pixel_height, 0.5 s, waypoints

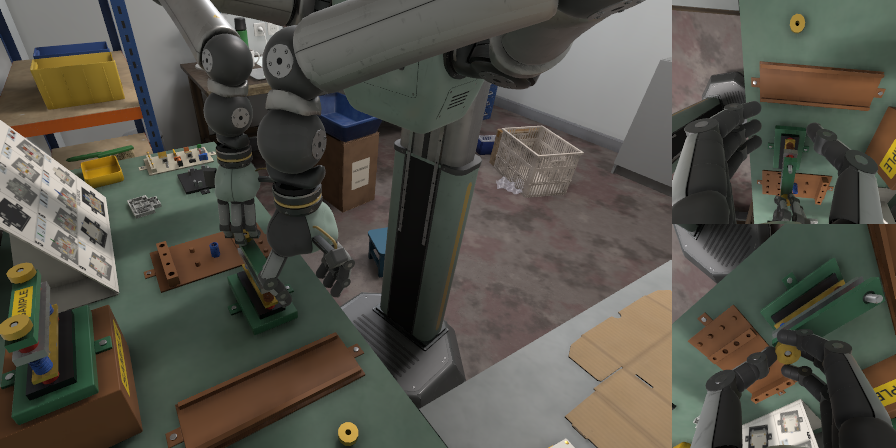R -174 464 626, -1 100 -4, -1 -4 -100, 22, tips 0 -16 143, 23 2 141, 0 24 147, -23 3 141. L -40 417 426, 4 100 1, -87 4 -49, 52, tips 0 36 145, 23 -34 146, 0 -34 147, -23 -34 146. Base. Camera 600, 0 58 81, 100 0 0

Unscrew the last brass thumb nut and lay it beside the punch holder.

R243231137500364499486t500508497i500508504m500483495r500508503 L306287183500500500501t500500500i500500500m500500500r500500500 B500500500
